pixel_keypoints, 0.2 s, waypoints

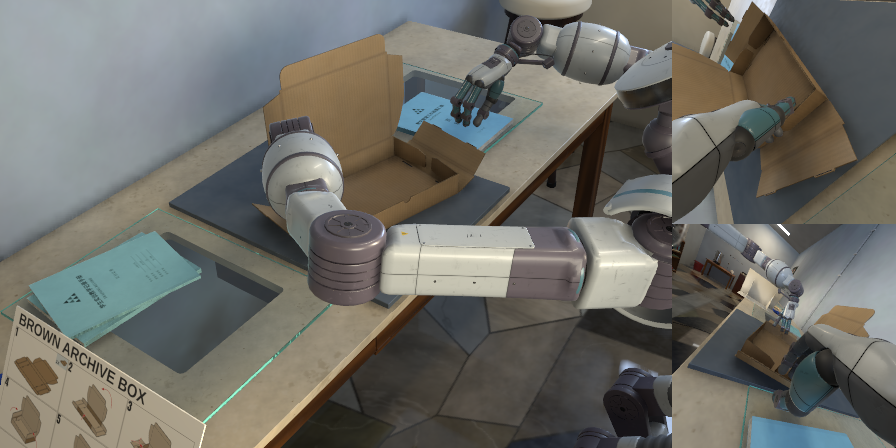R 340 -264 2017, -29 89 35, -74 3 -67, 31, tips 22 33 152, 30 82 154, 6 85 154. L -89 -20 1788, -42 71 57, -64 21 -74, 0, tips 84 -118 99, 33 -100 130, 7 -106 137. Base. Camera 1102, -4 -81 -59

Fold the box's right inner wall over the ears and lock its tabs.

R651278503641346504627344502t499497501i500504501m500500500 L481428501456489501462486501t500500500i500500501m499499500 B500500499
